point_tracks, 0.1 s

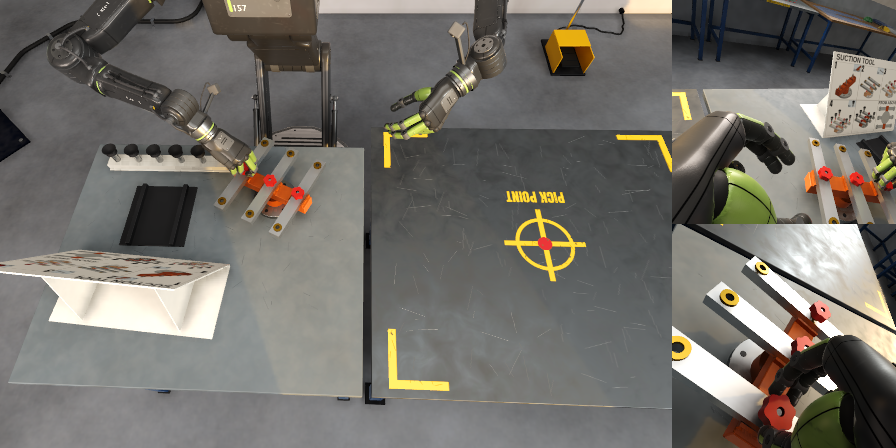R -249 -151 1049, 1 44 90, 91 36 -19, 24, tips 18 26 124, 25 66 125, 6 66 124, -10 43 56, -22 41 51. L 129 -236 869, -79 12 60, 21 -87 44, 44, tips 15 -17 124, 24 -76 125, 7 -76 125, -10 -40 66, -21 -39 60. Base. Camera 965, -3 -45 -89
0: (230.7, 138.0, 0.942)
1: (234.7, 163.9, 1.053)
2: (249.1, 169.4, 1.045)
3: (0.018, 0.026, 0.124)
4: (0.025, 0.066, 0.125)
5: (0.006, 0.066, 0.124)
6: (-0.010, 0.043, 0.056)
7: (-0.022, 0.041, 0.051)
10: (444.8, 100.1, 0.797)
11: (395.0, 105.9, 0.883)
12: (390.9, 127.9, 0.855)
13: (0.015, -0.017, 0.124)
14: (0.024, -0.076, 0.125)
15: (0.007, -0.076, 0.125)
16: (-0.010, -0.040, 0.066)
17: (-0.021, -0.039, 0.060)
base: (0.000, 0.000, 0.000)

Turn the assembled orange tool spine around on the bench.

0: (225.5, 144.4, 0.932)
1: (232.0, 171.5, 1.041)
2: (242.5, 173.8, 1.037)
3: (0.017, 0.055, 0.113)
4: (0.022, 0.050, 0.120)
5: (0.005, 0.053, 0.119)
6: (-0.011, 0.042, 0.056)
7: (-0.021, 0.041, 0.052)
10: (444.8, 100.0, 0.796)
11: (395.0, 105.9, 0.883)
12: (390.9, 127.7, 0.855)
13: (0.015, -0.018, 0.124)
15: (0.007, -0.077, 0.125)
